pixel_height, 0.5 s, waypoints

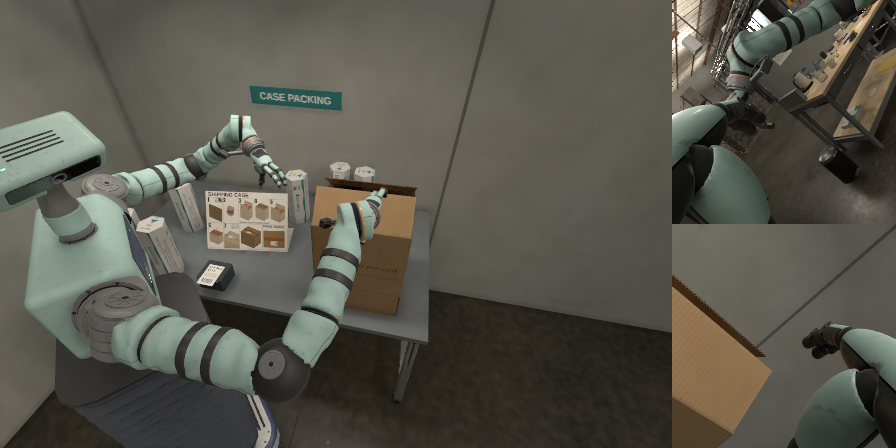R 93 507 623, 18 91 38, 38 -42 82, 81, tips 12 -31 89, 17 110 90, 4 111 90. L -184 497 756, 27 91 -32, -58 42 69, 81, tips 13 31 89, 18 -110 90, 3 -110 91. Base. Camera 1157, 0 64 77, 100 0 0

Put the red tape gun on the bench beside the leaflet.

R372218651500500500500t501500499 L271187660t500501501i500500501m500500500 B460628368
